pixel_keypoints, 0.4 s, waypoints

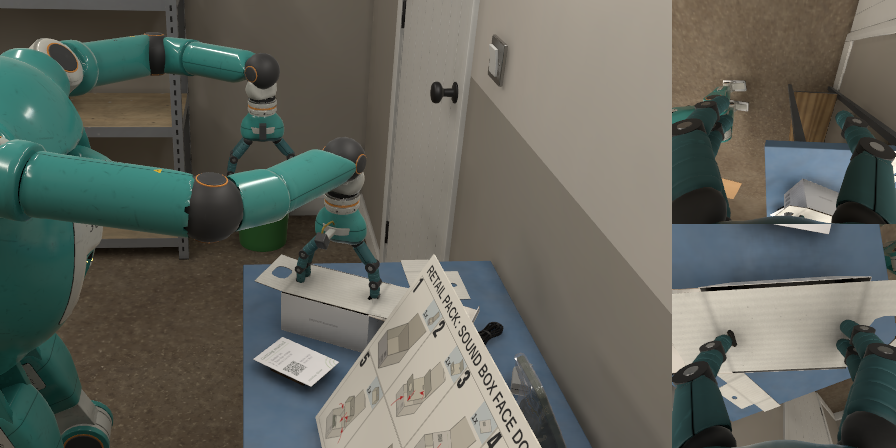R 5 101 1431, -3 88 47, -92 -21 34, 120, tips 0 -68 145, 12 69 146, -12 68 147. L -158 -102 1751, -4 89 45, 99 -2 11, 118, tips 0 68 146, 12 -67 147, -12 -67 147. Base. Camera 834, 4 -89 -46

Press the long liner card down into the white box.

R503509507536611507466585505t500500500i500497501m500498500 L427350500457428500396429500t500500500i500500500m500500500 B500500500
